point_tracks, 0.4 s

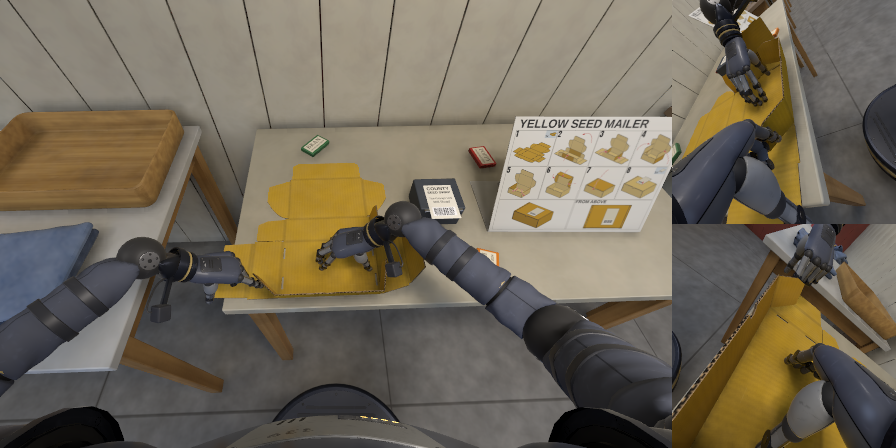R 23 107 747, -3 57 82, -100 -6 0, 96, tips 16 -14 122, 21 105 124, 3 109 125, -12 107 122, -27 101 104. L -232 157 683, 1 58 81, -95 27 -18, 72, tips 15 12 123, 16 -105 124, 6 -44 75, -10 -40 66, -21 -39 60. Base. Head 0 55. Camera 686, 0 -58 -82
0: (347.1, 240.8, 0.648)
1: (366.9, 266.6, 0.747)
2: (321.1, 264.0, 0.747)
3: (0.016, -0.014, 0.122)
4: (0.021, 0.105, 0.124)
5: (0.003, 0.109, 0.125)
6: (-0.012, 0.107, 0.122)
7: (-0.027, 0.101, 0.104)
10: (217.5, 266.7, 0.585)
11: (214.3, 297.0, 0.674)
12: (254.3, 284.8, 0.691)
13: (0.015, 0.012, 0.123)
14: (0.016, -0.105, 0.124)
15: (0.006, -0.044, 0.075)
16: (-0.010, -0.040, 0.066)
17: (-0.021, -0.039, 0.060)
base: (0.000, 0.000, 0.000)
head: (0.002, 0.958)

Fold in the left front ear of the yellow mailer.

0: (347.0, 244.1, 0.661)
1: (367.1, 269.4, 0.757)
2: (323.6, 267.7, 0.760)
3: (0.013, -0.005, 0.125)
4: (0.021, 0.105, 0.125)
5: (0.004, 0.100, 0.127)
7: (-0.029, 0.104, 0.102)
10: (249.8, 257.6, 0.596)
11: (242.6, 290.0, 0.683)
12: (281.0, 275.6, 0.703)
14: (0.015, -0.106, 0.123)
